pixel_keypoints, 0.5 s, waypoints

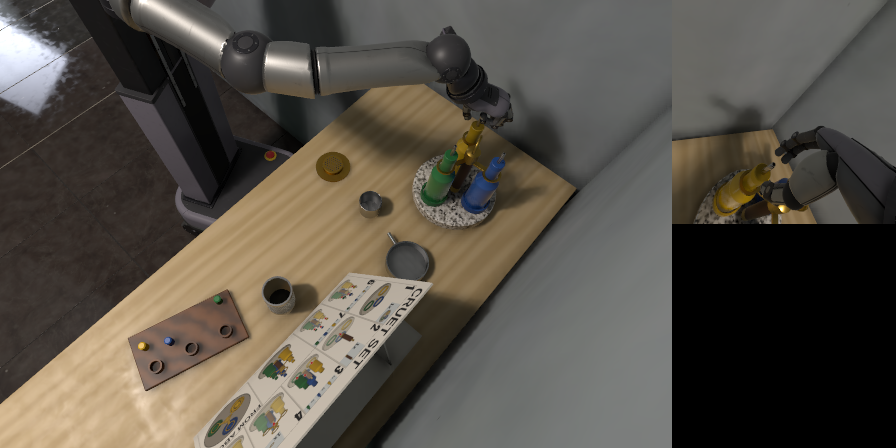R 273 -200 815, 6 24 97, 98 17 -10, 34, tips 12 16 104, 20 62 105, 6 63 105, -8 34 55. Base. Camera 873, 0 -42 -91

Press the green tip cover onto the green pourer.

R606292451581343460613357452t500500500i500499500m500500500r500500500 B500500500
